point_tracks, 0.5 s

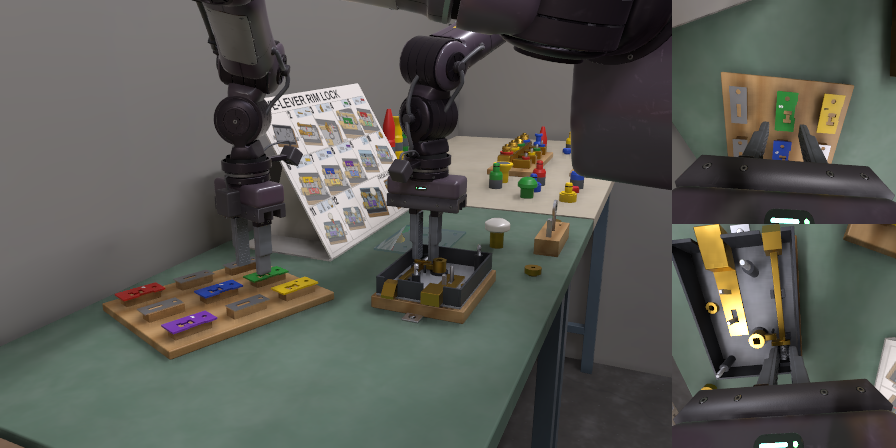R 138 43 973, 2 96 29, -88 -12 46, 15. L -122 55 923, 3 96 28, 67 19 -72, 42. Base. Camera 1208, -2 -96 -28
0: (426.0, 174.9, 0.938)
1: (435.1, 252.6, 0.965)
2: (413.7, 249.5, 0.981)
10: (246.6, 180.0, 0.890)
11: (264.4, 265.2, 0.901)
12: (240.2, 255.4, 0.945)
base: (0.000, 0.000, 0.000)

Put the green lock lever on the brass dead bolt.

0: (423.5, 152.2, 0.960)
1: (431.6, 229.4, 0.984)
2: (413.2, 225.4, 1.006)
10: (250.0, 180.3, 0.893)
11: (267.6, 265.2, 0.904)
12: (243.3, 255.4, 0.948)
